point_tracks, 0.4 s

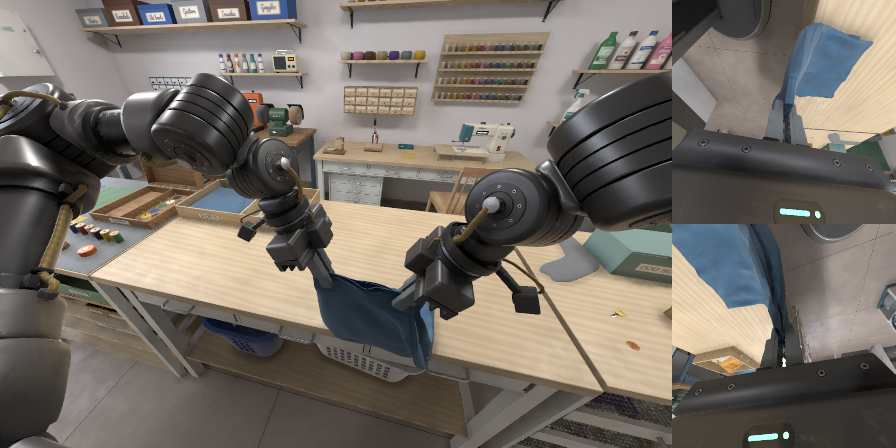R 106 120 360, -36 64 67, -34 58 -74, 6. L -15 95 395, 40 80 44, 34 -58 74, 5. Base. Camera 1452, 0 -82 -57
0: (454.5, 257.5, 0.279)
1: (401.7, 291.4, 0.369)
2: (399.7, 304.8, 0.350)
10: (293.8, 222.2, 0.342)
11: (329.3, 271.4, 0.405)
12: (324.0, 282.3, 0.386)
base: (0.000, 0.000, 0.000)

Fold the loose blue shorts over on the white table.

0: (448.2, 237.0, 0.324)
1: (401.7, 274.5, 0.410)
2: (401.0, 285.6, 0.390)
10: (304.2, 213.2, 0.377)
11: (334.3, 261.1, 0.438)
12: (331.2, 268.5, 0.422)
